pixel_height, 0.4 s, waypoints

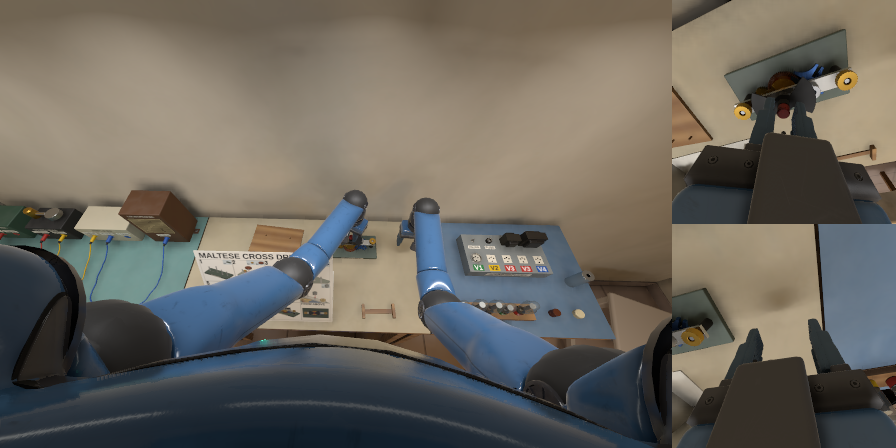R 277 851 426, 0 100 0, 100 0 -8, 60. L 59 839 448, 0 100 0, 85 0 -53, 24. Base. Camera 941, 0 86 51, 100 0 0

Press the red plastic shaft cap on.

R407241090 L350234108500500500501 B500500500
